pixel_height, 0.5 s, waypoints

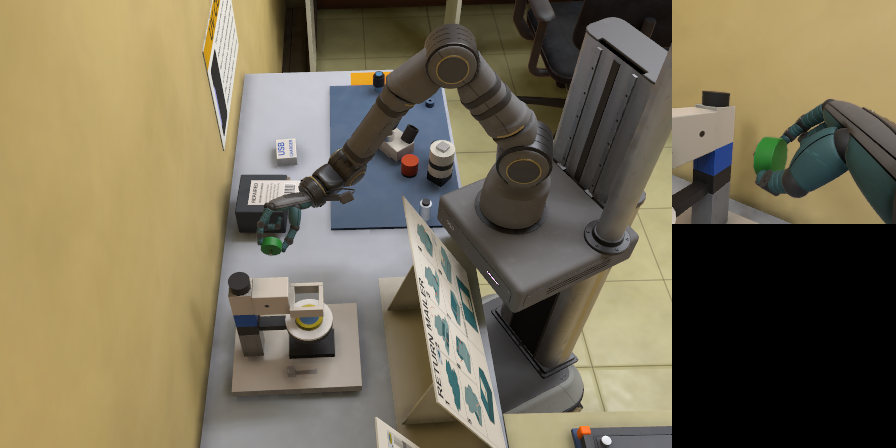R -152 1026 821, -31 58 -75, -88 -48 -1, 21, tips 14 16 104, 13 61 105, 5 38 53. Base. Camera 1225, -2 76 64, 100 3 0

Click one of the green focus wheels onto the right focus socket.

R267267206488491502484t502518496i501483496m500500501 B500500500
